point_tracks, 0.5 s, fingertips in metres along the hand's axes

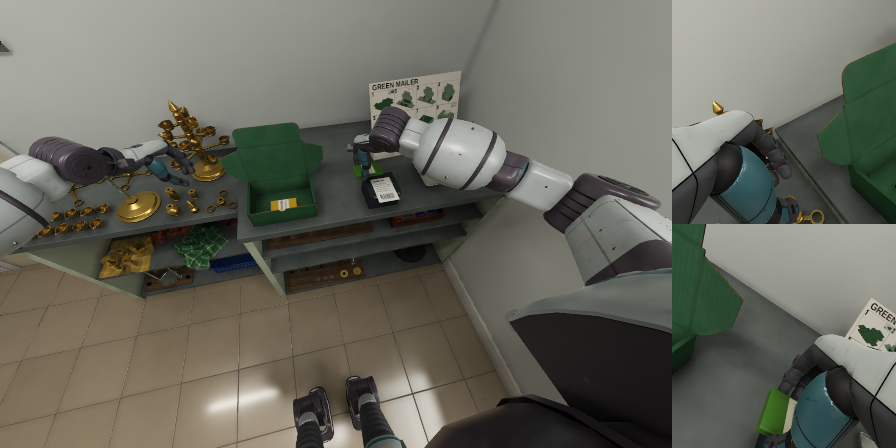R 93 -200 805, 0 56 83, -18 -81 56, 54, tips 22 20 153, 30 93 155, 6 95 155. L -470 -152 699, 25 39 89, 2 91 -40, 26, tips 22 -35 153, 30 -81 155, 6 -81 155. Base. Camera 694, 0 -56 -83
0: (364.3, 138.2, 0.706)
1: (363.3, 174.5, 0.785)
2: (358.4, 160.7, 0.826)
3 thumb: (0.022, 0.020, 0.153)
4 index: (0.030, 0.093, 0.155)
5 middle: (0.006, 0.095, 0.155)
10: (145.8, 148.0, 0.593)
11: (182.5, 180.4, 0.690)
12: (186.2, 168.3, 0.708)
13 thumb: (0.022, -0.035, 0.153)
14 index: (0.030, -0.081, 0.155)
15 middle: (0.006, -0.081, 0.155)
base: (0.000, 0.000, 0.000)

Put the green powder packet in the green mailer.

0: (333.2, 145.9, 0.688)
1: (335.1, 180.8, 0.770)
2: (332.1, 169.1, 0.803)
3 thumb: (0.022, 0.027, 0.152)
4 index: (0.030, 0.089, 0.153)
5 middle: (0.006, 0.092, 0.153)
10: (145.8, 148.1, 0.593)
11: (182.6, 180.5, 0.690)
12: (186.2, 168.3, 0.708)
13 thumb: (0.022, -0.034, 0.153)
15 middle: (0.006, -0.082, 0.155)
